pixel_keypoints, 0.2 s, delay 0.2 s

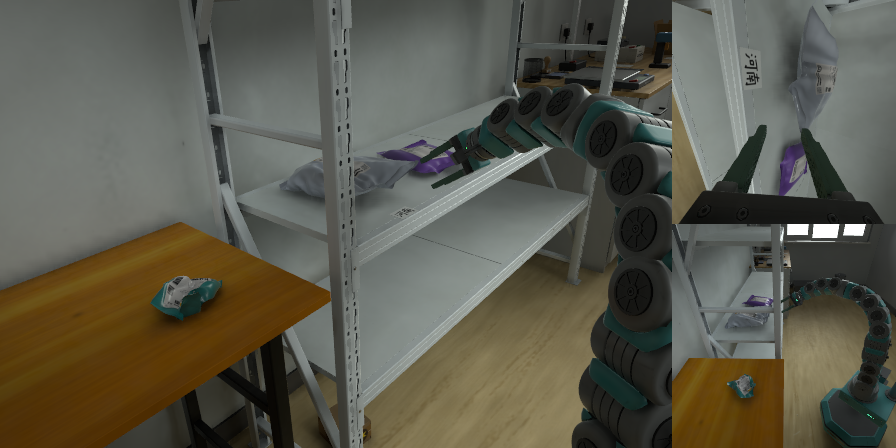R 212 -115 1109, -50 27 82, -40 -91 6, 50. Camera 1244, -5 -90 -42

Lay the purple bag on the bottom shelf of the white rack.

R654359551625412550613371553
